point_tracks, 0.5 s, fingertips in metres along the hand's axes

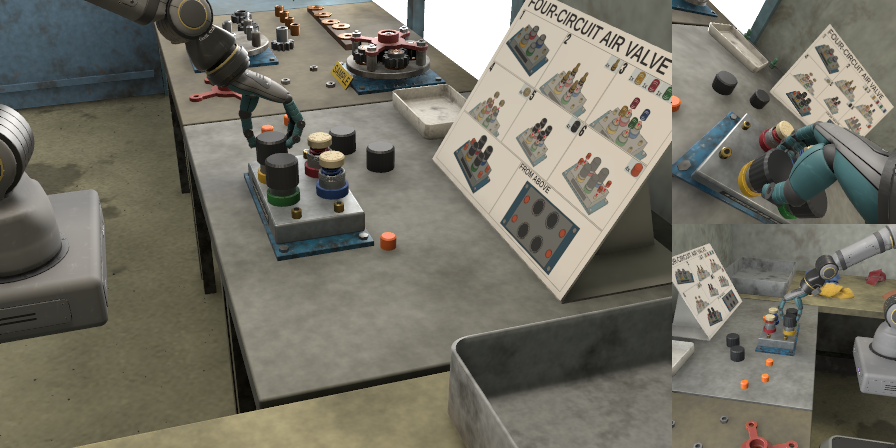R -96 -125 1164, 1 87 50, 100 -5 6, 39, tips 11 13 104, 21 65 106, 5 66 105. Base. Camera 562, -2 -87 -49
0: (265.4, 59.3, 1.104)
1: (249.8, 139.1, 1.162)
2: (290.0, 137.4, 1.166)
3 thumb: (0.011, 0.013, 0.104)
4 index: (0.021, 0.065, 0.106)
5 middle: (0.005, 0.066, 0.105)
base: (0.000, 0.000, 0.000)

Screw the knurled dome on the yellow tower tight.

0: (265.0, 58.8, 1.104)
1: (264.0, 133.0, 1.180)
2: (277.7, 143.0, 1.146)
3 thumb: (0.016, 0.032, 0.100)
4 index: (0.019, 0.054, 0.104)
5 middle: (0.005, 0.055, 0.103)
